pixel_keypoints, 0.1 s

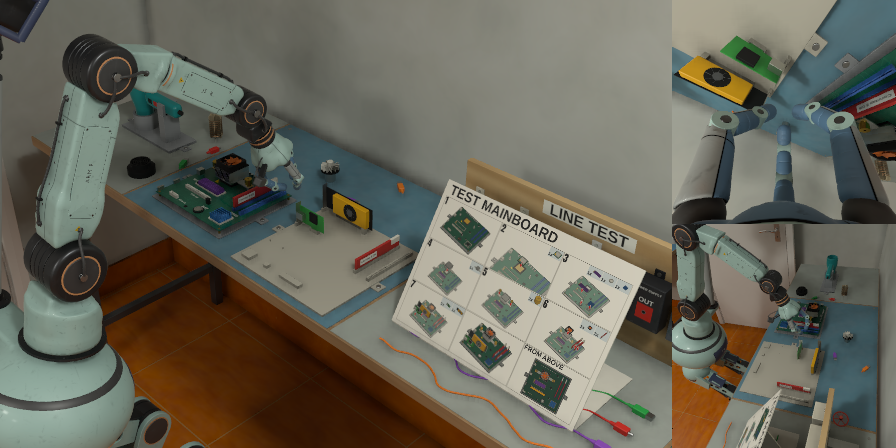R -102 -95 2081, 35 58 74, -70 -37 61, 22, tips 0 -19 146, 16 10 146, -16 10 147. Base. Camera 1148, 0 -84 -54

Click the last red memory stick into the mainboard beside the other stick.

R450397484482452481468442484t500500500i500500500m500500500 B500500500
